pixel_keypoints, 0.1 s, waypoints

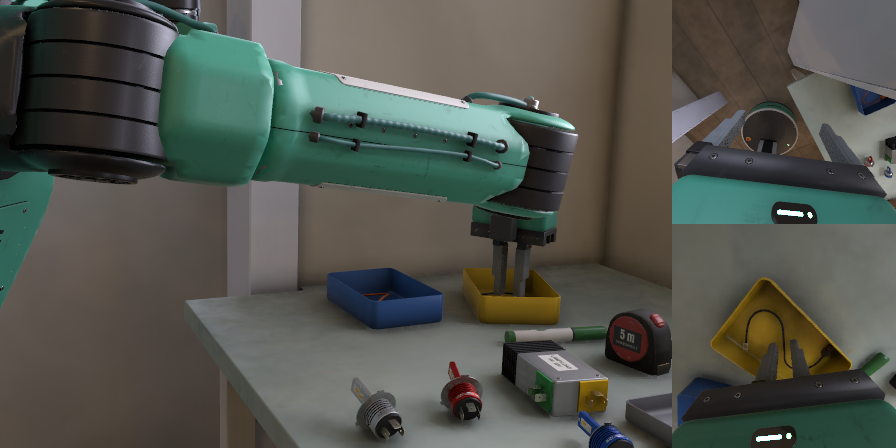R 250 92 1202, -2 98 19, 81 13 -57, 19. L -225 -157 1163, -2 98 19, 96 8 -27, 110. Camera 345, 2 -98 -19

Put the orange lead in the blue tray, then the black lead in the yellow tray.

R678430493655549498691558489 L338199500382333500298328500
